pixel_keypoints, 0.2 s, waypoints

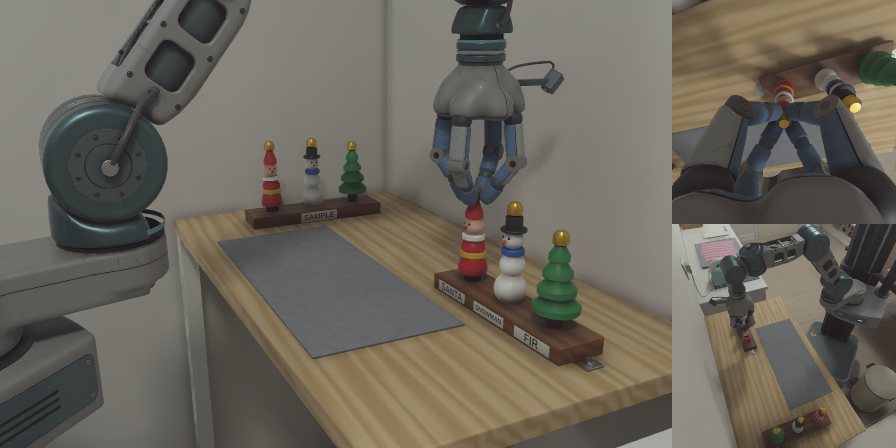R 180 -45 880, 2 95 30, -59 25 -77, 12, tips 0 -16 157, 16 0 157, 0 15 157, -15 0 157. Camera 370, -2 -95 -30

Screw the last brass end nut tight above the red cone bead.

R640306500640444495633449505t500504498i492500496m500492496r507500496
